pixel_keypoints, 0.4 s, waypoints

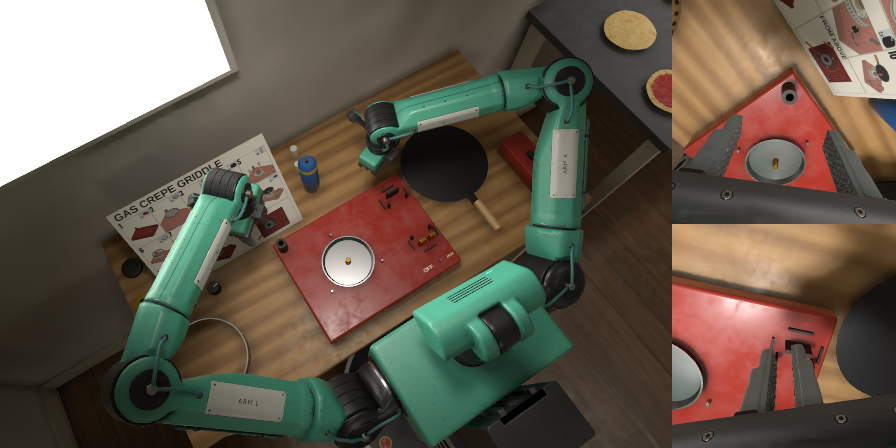R 107 -143 1219, 3 36 93, 59 -76 27, 15. L -183 3 1088, 11 33 94, 25 -92 30, 74. Base. Camera 1280, -4 -36 -93

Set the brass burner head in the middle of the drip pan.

R542380500536423500543409500 L355535543379530538367585539 B501500500
